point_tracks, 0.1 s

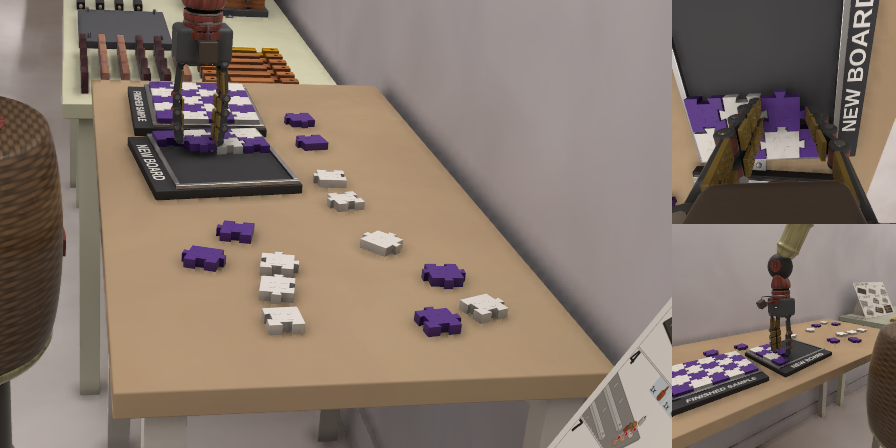R -231 -157 1881, -9 92 38, -94 5 -34, 51. Base. Camera 659, 9 -92 -39
0: (200.4, 59.6, 1.835)
1: (218.3, 128.8, 1.893)
2: (176.6, 129.8, 1.869)
base: (0.000, 0.000, 0.000)

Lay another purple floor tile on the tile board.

0: (200.3, 59.9, 1.835)
1: (221.1, 129.0, 1.895)
2: (173.5, 130.2, 1.867)
